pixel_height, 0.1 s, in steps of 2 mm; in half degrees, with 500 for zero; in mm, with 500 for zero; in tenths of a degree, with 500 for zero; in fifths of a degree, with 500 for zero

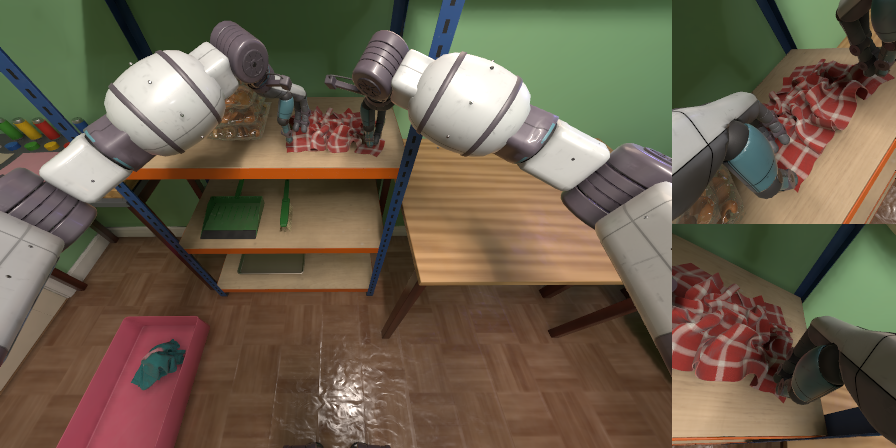R 99 389 620, 0 100 1, 32 -1 95, 0, tips 19 48 154, 30 61 154, 6 64 154. L -119 383 650, 0 100 0, -43 0 -90, 43, tips 20 -25 153, 31 -91 155, 5 -86 155. Base. Head 0 52. Camera 1384, 0 78 62, 100 0 0

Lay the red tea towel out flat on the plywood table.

R369140494499500500500t501504499i500503500m500500500 L295130499500503500508t500503500i500498500m501493500 B500500500
